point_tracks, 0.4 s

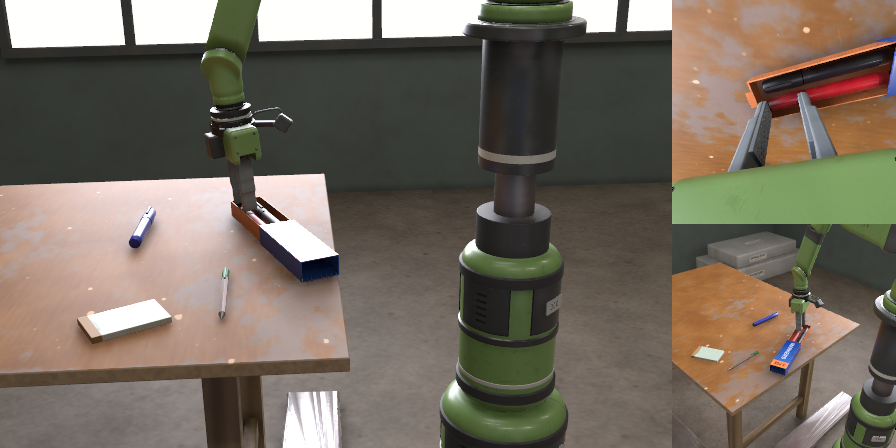R -147 -30 1347, 11 92 37, 41 30 -86, 35. Camera 457, -2 -94 -34
0: (233.6, 133.9, 1.303)
1: (239.6, 200.2, 1.371)
2: (250.4, 209.7, 1.323)

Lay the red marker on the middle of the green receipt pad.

0: (233.7, 136.6, 1.304)
1: (239.6, 202.7, 1.372)
2: (250.4, 212.2, 1.325)
